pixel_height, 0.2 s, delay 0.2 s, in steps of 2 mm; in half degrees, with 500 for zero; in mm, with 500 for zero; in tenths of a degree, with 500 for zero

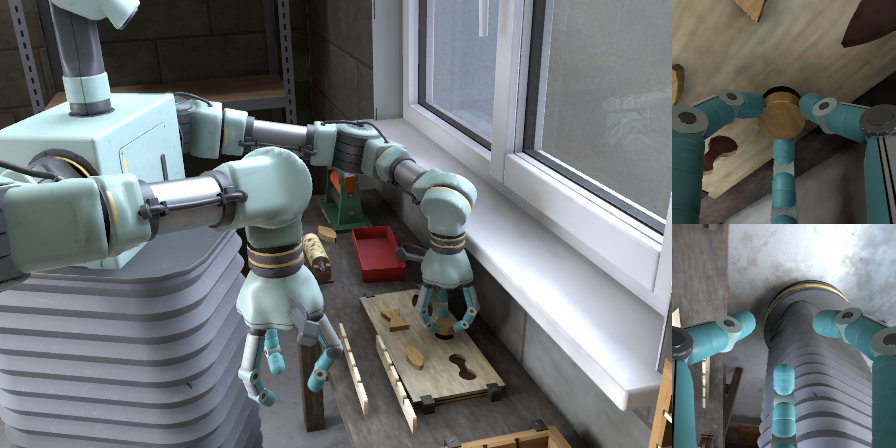R -78 472 633, 0 100 0, -99 0 11, 49, tips 0 -33 147, 28 16 147, -28 16 147. L 171 648 1023, 0 100 0, 4 0 100, 30, tips 0 21 146, 21 -13 146, -21 -12 146. Base. Camera 1472, -2 40 92, 100 4 0

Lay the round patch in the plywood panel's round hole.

R286378500t500501500i500500500m500500500 L443326407500500500485t500490496i487508494m512507494 B500500500
